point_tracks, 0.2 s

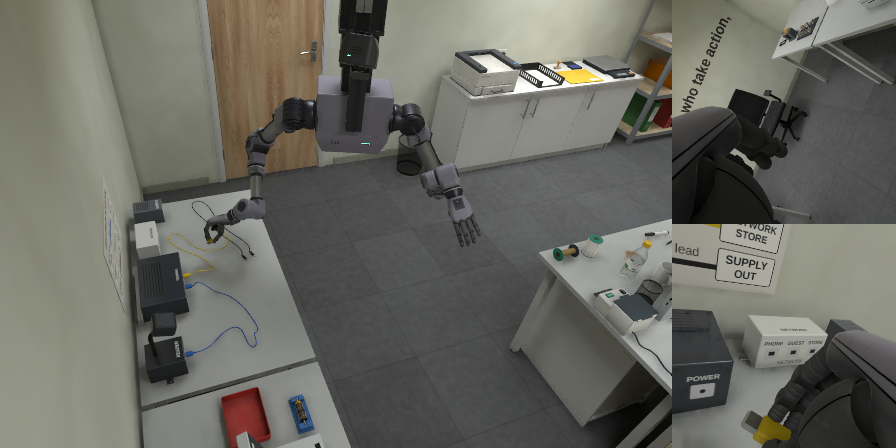R -536 66 2038, -34 87 36, -90 -41 13, 11, tips 15 33 124, 22 60 125, 5 60 125, -12 43 56, -28 40 51. L 454 36 1708, 35 79 50, 2 -54 84, 96, tips 15 12 123, 26 -105 124, 5 -106 125, -16 -106 122, -40 -102 103. Base. Camera 1535, 6 -76 -65
0: (217.8, 213.9, 1.994)
1: (214.0, 239.7, 2.036)
2: (207.7, 236.7, 2.040)
3: (0.015, 0.033, 0.124)
4: (0.022, 0.060, 0.125)
5: (0.005, 0.060, 0.125)
6: (-0.012, 0.043, 0.056)
7: (-0.028, 0.040, 0.051)
10: (453.0, 206.1, 1.648)
11: (457.3, 224.3, 1.757)
12: (463.9, 242.1, 1.659)
13: (0.015, 0.012, 0.123)
14: (0.026, -0.105, 0.124)
15: (0.005, -0.106, 0.125)
16: (-0.016, -0.106, 0.122)
17: (-0.040, -0.102, 0.103)
base: (0.000, 0.000, 0.000)

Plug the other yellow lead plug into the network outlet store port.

0: (217.8, 214.0, 1.994)
1: (212.9, 239.2, 2.037)
2: (208.8, 237.3, 2.039)
3: (0.018, 0.059, 0.114)
4: (0.021, 0.048, 0.121)
5: (0.005, 0.047, 0.119)
7: (-0.027, 0.040, 0.051)
base: (0.000, 0.000, -0.001)
